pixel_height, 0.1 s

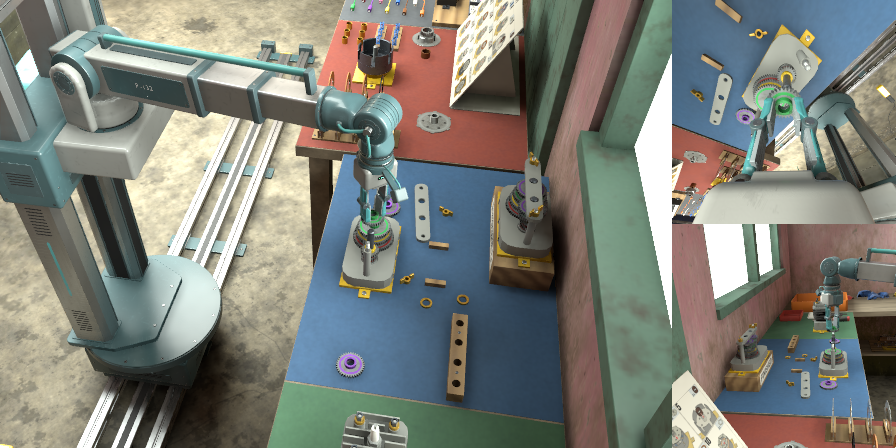R 73 963 979, 0 100 0, -88 0 -47, 22. Camera 1134, 0 72 70, 100 0 0

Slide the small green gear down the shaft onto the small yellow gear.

R370217156500500500488
